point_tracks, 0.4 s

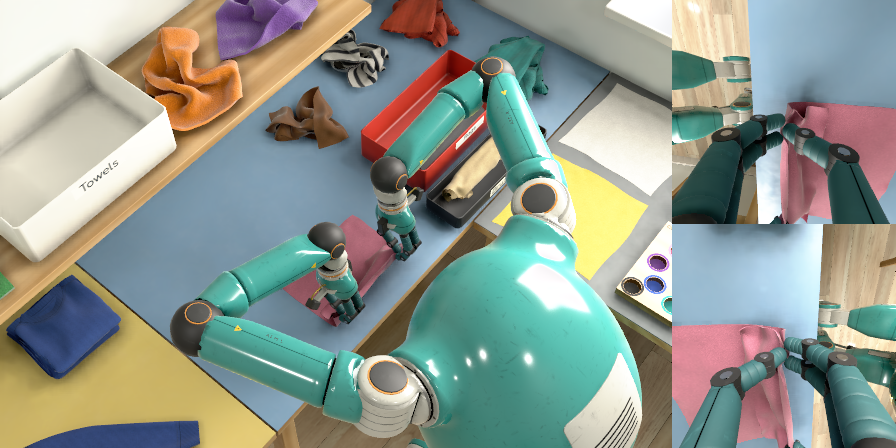R 136 55 1862, 14 64 75, 74 43 -51, 0, tips 0 -6 144, 12 8 146, -12 7 145. L 15 178 1782, 14 63 77, -75 -44 50, 0, tips 0 7 143, 12 -7 145, -12 -8 145. Base. Camera 1614, -4 -57 -82
0: (393.2, 212.3, 1.772)
1: (394.8, 246.6, 1.867)
2: (402.1, 250.8, 1.857)
3: (0.000, -0.006, 0.144)
4: (0.012, 0.008, 0.146)
5: (-0.012, 0.007, 0.145)
10: (334.3, 276.2, 1.689)
11: (338.9, 307.7, 1.787)
12: (346.2, 312.5, 1.777)
13: (0.000, 0.007, 0.143)
14: (0.012, -0.007, 0.145)
15: (-0.012, -0.008, 0.145)
base: (0.000, 0.000, 0.000)

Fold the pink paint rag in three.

0: (398.3, 219.7, 1.778)
1: (401.1, 254.5, 1.872)
2: (408.5, 258.6, 1.861)
3: (0.000, 0.000, 0.141)
4: (0.012, 0.002, 0.143)
5: (-0.012, 0.001, 0.143)
10: (340.3, 284.6, 1.697)
11: (346.1, 316.6, 1.792)
12: (353.6, 321.3, 1.782)
13: (0.000, 0.002, 0.141)
14: (0.012, -0.002, 0.143)
15: (-0.012, -0.003, 0.144)
